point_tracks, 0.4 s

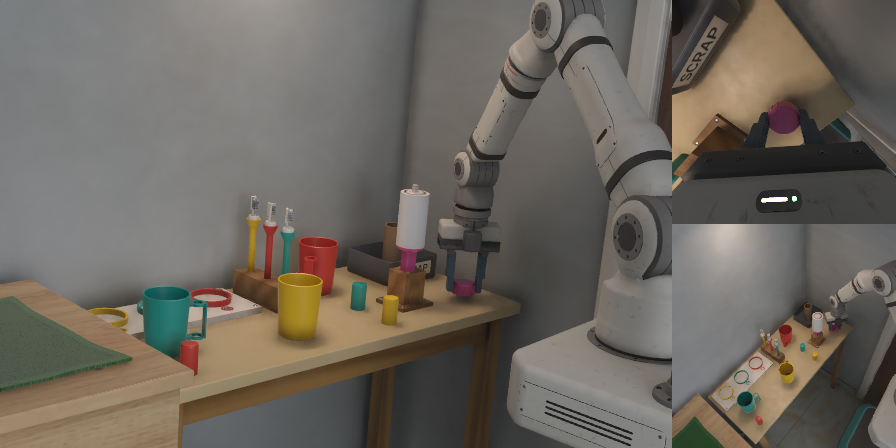R 240 115 2101, -7 97 25, 100 6 6, 43. Base. Camera 645, 7 -97 -25
0: (469.5, 222.3, 2.071)
1: (446.4, 283.1, 2.099)
2: (479.3, 285.1, 2.103)
base: (0.000, 0.000, 0.000)

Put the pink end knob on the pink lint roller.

0: (472.3, 175.6, 2.046)
1: (451.6, 238.2, 2.073)
2: (479.1, 239.3, 2.081)
